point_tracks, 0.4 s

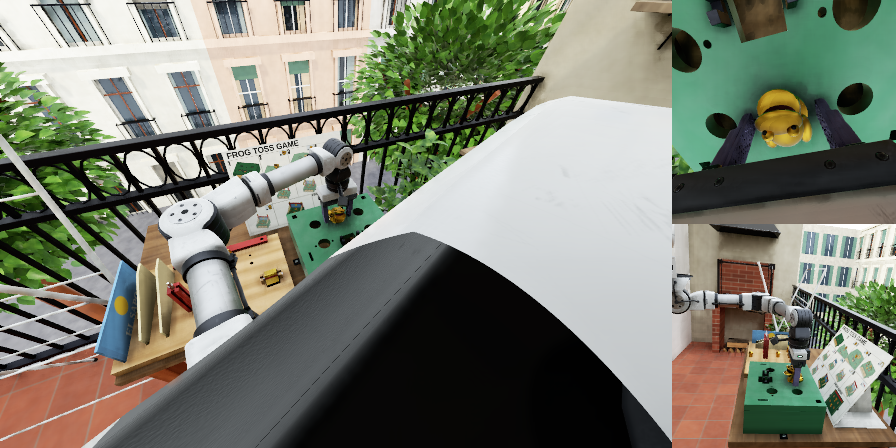R 4 -28 741, 1 68 73, -92 29 -26, 70. Base. Camera 638, 0 -68 -73
0: (336.3, 185.2, 0.654)
1: (348.7, 210.7, 0.753)
2: (323.6, 218.3, 0.729)
base: (0.000, 0.000, 0.000)

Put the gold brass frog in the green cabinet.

0: (335.7, 170.7, 0.617)
1: (348.8, 199.5, 0.716)
2: (322.4, 207.2, 0.693)
